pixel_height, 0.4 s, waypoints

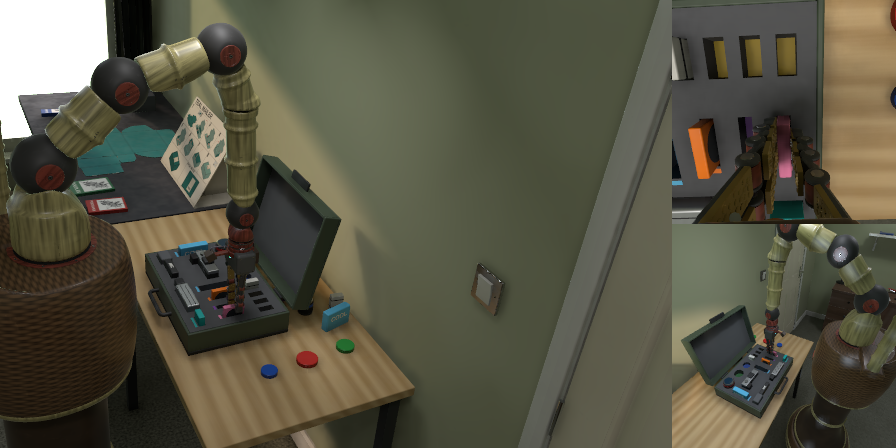R -150 1107 1525, -1 100 0, 47 1 -88, 12. Base. Camera 1209, 5 48 87, 99 -10 0

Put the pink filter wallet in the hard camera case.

R236304097500500500515 B500500500
